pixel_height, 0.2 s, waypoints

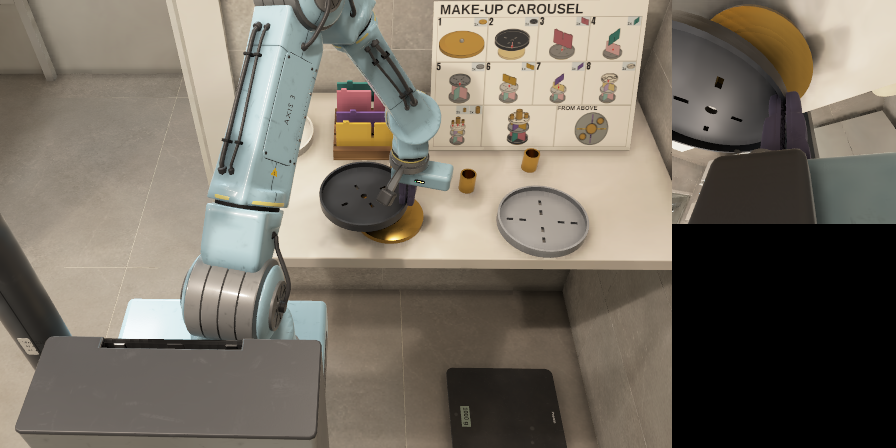R 107 928 888, 0 100 -1, 96 0 -28, 3. Camera 996, -2 75 66, 100 3 0

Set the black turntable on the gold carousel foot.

R431206053500500500497
